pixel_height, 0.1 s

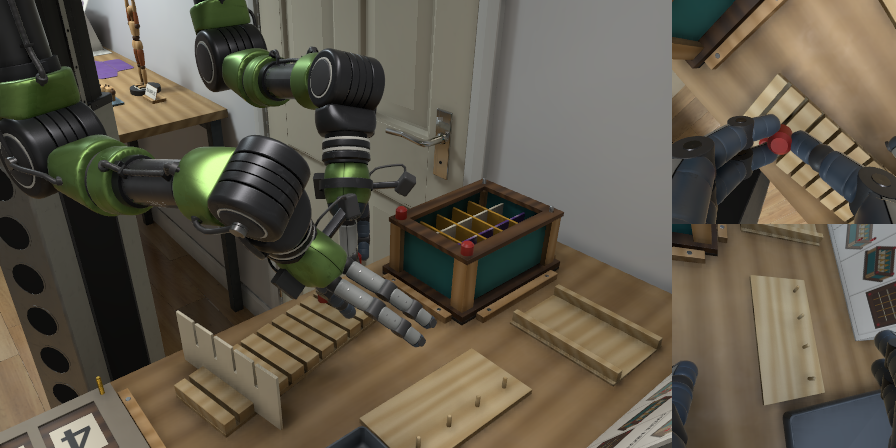R 39 434 552, 67 75 3, 50 -41 -76, 126, tips 0 -75 146, 12 74 147, -12 73 147. L 15 445 699, 7 99 13, -11 14 -98, 6, tips 0 12 144, 12 -11 146, -12 -11 145. Base. Camera 566, -1 49 87, 100 2 0

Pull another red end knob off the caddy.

R378316132500500500500t500501500i500500500m500500500 L347293060499501501494t500491496i500509496m500507497 B500500500
